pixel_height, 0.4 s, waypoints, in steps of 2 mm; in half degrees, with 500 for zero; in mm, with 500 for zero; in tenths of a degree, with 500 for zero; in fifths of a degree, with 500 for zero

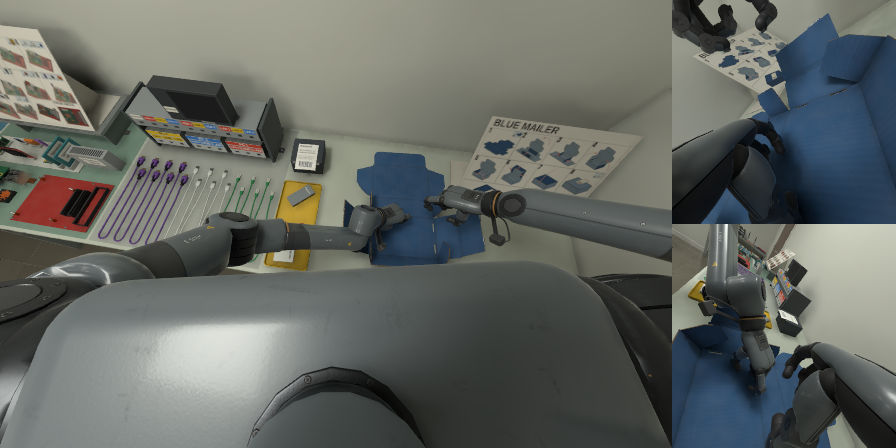R 307 608 272, -9 99 5, -76 -10 64, 29, tips 17 15 108, 27 77 109, 6 44 75, -13 40 67. L 204 760 294, 14 99 7, -86 15 -49, 32, tips 17 -12 108, 27 -77 109, 6 -44 75, -13 -40 66. Base. Head -3 69. Camera 1568, 0 93 37, 100 0 0

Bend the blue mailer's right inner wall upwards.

R438212479500500500504t500497507i500507509m500501511r500499505 L389225397502499498505t502507499i501500500m500500500r500500500 B500500501
